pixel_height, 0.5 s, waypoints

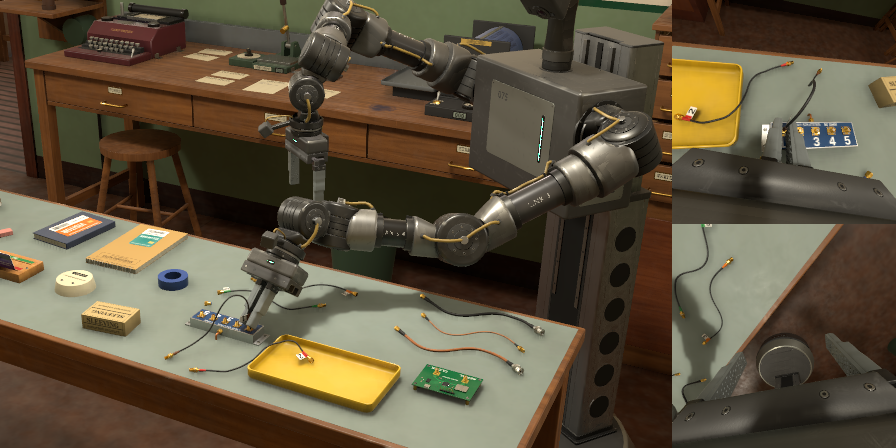R -51 697 1794, 0 100 0, -45 0 89, 110. L -139 810 1432, -44 73 -52, -77 -2 63, 7. Camera 849, 1 40 92, 100 -2 0

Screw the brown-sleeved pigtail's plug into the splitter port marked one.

R305186152500500500500 L249319039498589501493
